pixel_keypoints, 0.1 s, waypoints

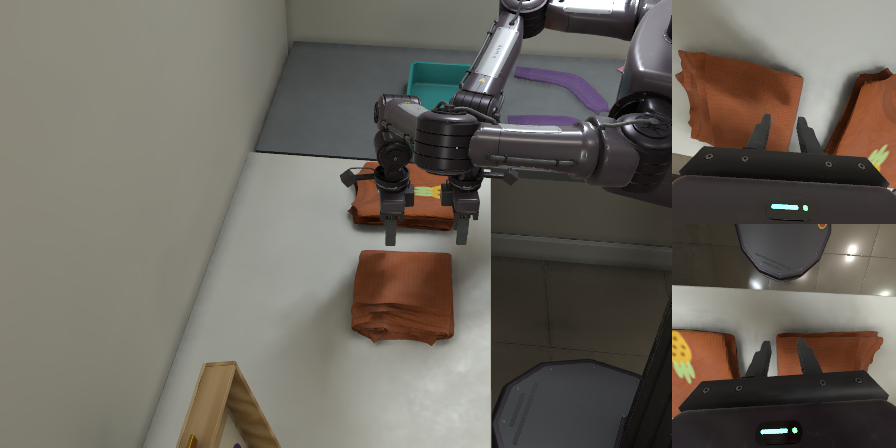R 255 16 1722, 2 78 62, 0 62 -78, 37. L 111 18 1723, 1 78 62, 0 -62 78, 37. Base. Camera 1245, -1 -75 -66

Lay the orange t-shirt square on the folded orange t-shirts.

R615440505610499504611524503 L541438508541497507540522507 B500501500
